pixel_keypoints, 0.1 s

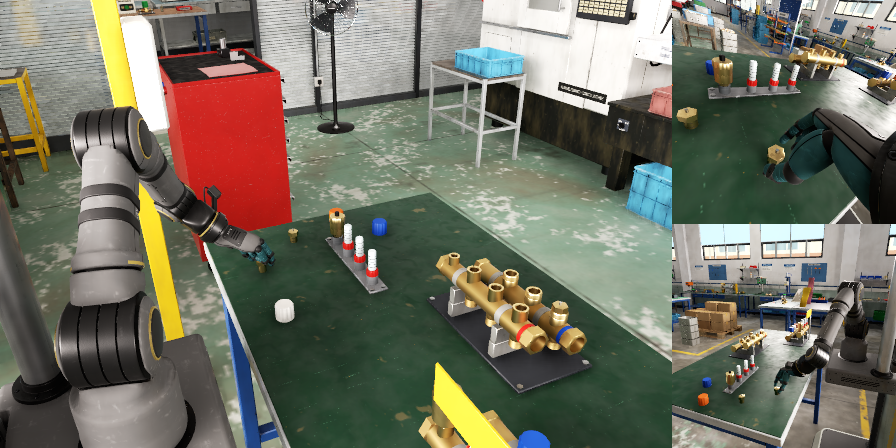R -157 75 1153, 26 57 78, 88 19 -43, 22, tips 12 15 104, 12 64 105, 5 36 62. Base. Camera 620, -4 -89 -46

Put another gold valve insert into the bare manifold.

R402503501417549500432555502t500503500i500497500m500501499 B500500500
